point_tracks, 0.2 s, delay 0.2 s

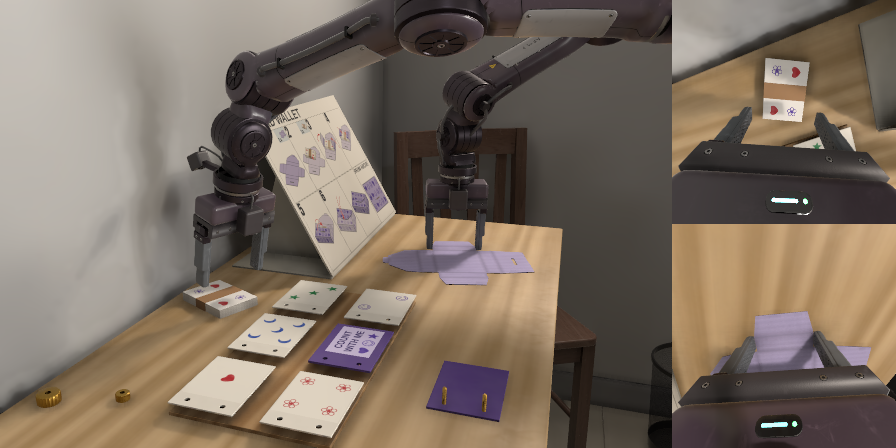R 227 36 1231, 1 96 29, 100 1 -7, 81. L -158 67 958, -14 90 42, 70 -21 68, 88. Base. Camera 406, -1 -96 -29
0: (455.9, 180.6, 1.196)
1: (426.4, 241.1, 1.235)
2: (479.7, 241.9, 1.227)
10: (235.7, 194.2, 0.908)
11: (258.0, 258.7, 0.995)
12: (199.0, 277.1, 0.922)
base: (0.000, 0.000, 0.000)

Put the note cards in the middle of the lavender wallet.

0: (455.7, 181.0, 1.196)
1: (427.1, 241.5, 1.235)
2: (479.0, 242.2, 1.228)
10: (234.7, 208.6, 0.917)
11: (257.3, 271.3, 1.004)
12: (198.5, 290.4, 0.931)
base: (0.000, 0.000, -0.001)
